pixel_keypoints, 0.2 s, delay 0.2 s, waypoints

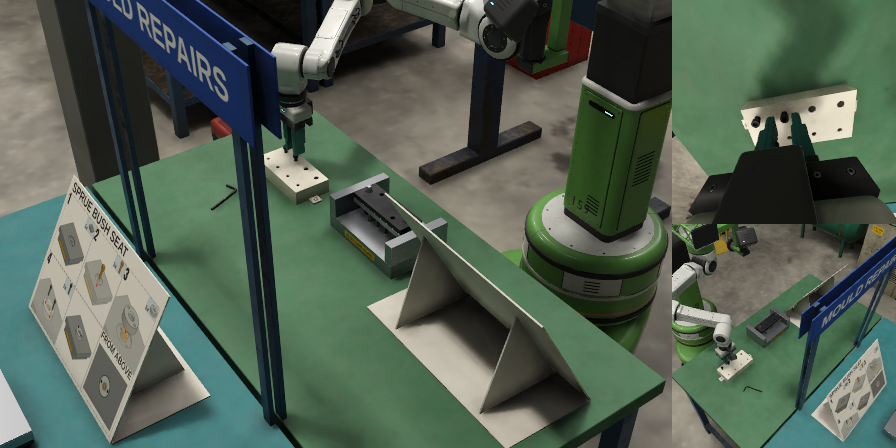R -96 -183 2147, 3 79 61, 55 50 -67, 22. Base. Camera 2103, -3 -79 -61

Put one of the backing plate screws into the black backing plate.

R455317500454377500463389500 B501500500
